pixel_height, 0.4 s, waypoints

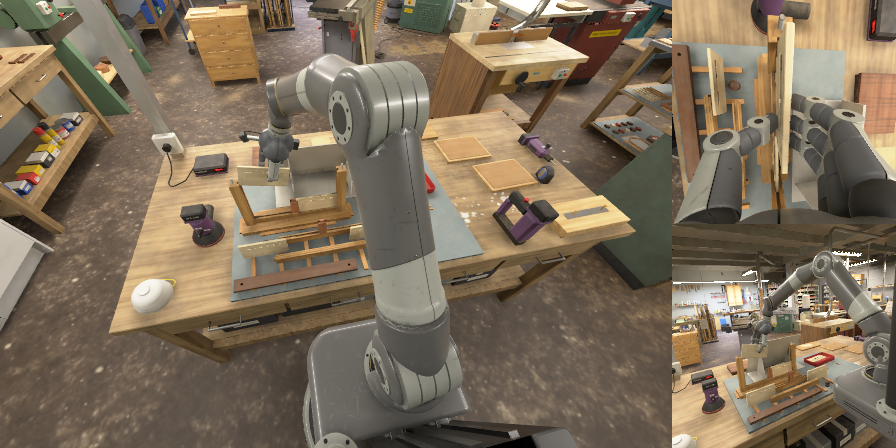R -218 572 642, -33 94 7, -14 -13 98, 8, tips 0 -18 175, 30 13 178, 0 14 178, -30 14 178. Base. Head -11 53. Camera 847, 0 80 60, 100 0 0

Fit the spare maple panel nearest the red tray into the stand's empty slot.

R274191183501501489492t500518492i500489496m500491496r500490496 B500500500
